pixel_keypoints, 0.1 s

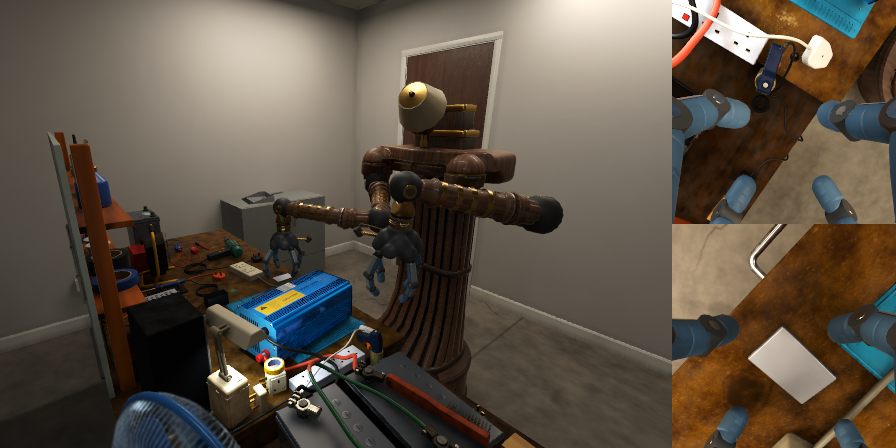R -226 201 1520, 0 96 28, -77 18 -62, 128, tips 0 -63 179, 62 0 179, 0 85 179, -62 0 179. L 155 172 944, -6 93 37, -45 -35 82, 82, tips 0 51 179, 51 0 179, 0 -51 179, -51 0 179. Camera 663, 0 -96 -28

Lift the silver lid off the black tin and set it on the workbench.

R447513491463545494432558488t500493500i508500500m500504500r493500500 L560533500543577504567608496t500500500i500500500m500499500r500500500
